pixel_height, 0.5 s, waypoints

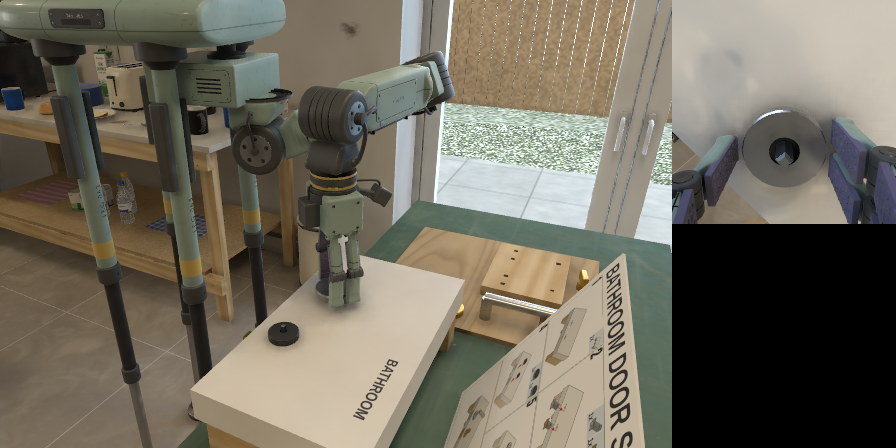R -5 391 640, 0 100 0, 38 0 -92, 64. Base. Camera 529, 0 42 91, 100 1 0

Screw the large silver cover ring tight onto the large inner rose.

R334280138500495500490 B500500500
